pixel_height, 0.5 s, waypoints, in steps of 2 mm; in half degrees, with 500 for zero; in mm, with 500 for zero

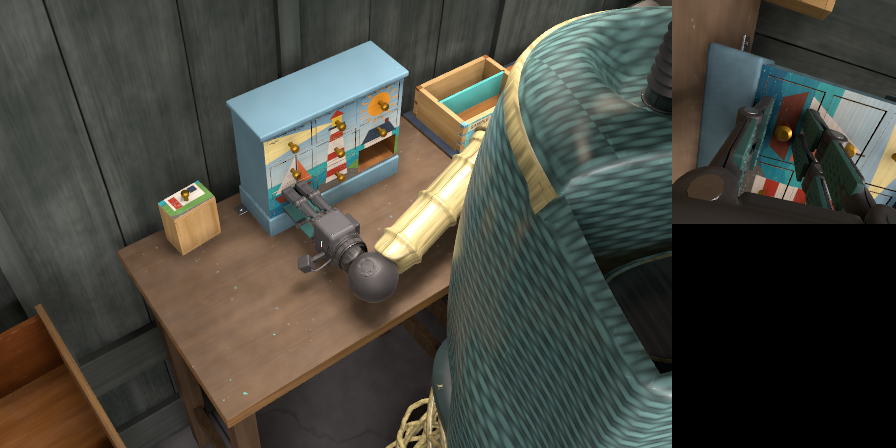R -66 1012 939, -58 4 81, -2 -100 3, 33. Camera 1899, 0 75 66, 100 0 0

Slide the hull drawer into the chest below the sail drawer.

R301204444498499499501
